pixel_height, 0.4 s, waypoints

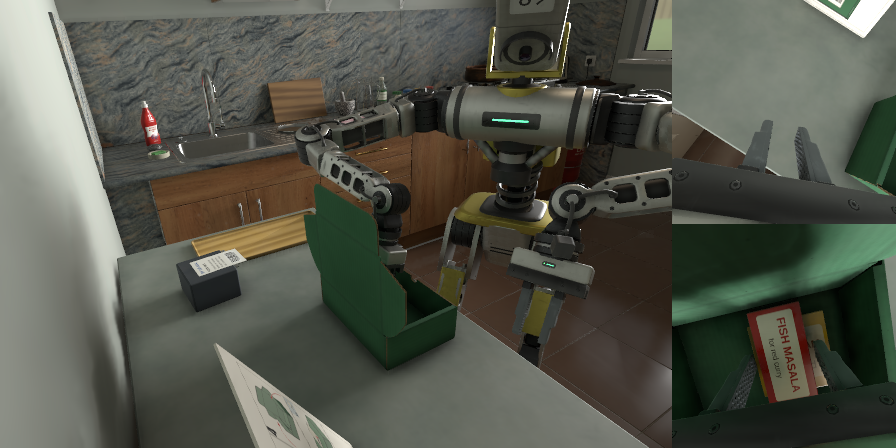R 46 498 713, -21 97 -12, -49 0 87, 68. L 281 438 505, -35 84 -41, -76 0 65, 27. Base. Camera 549, -2 42 91, 100 6 0

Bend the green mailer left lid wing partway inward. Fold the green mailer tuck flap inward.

R370287065500500500500 L532330115500507501500 B500500500
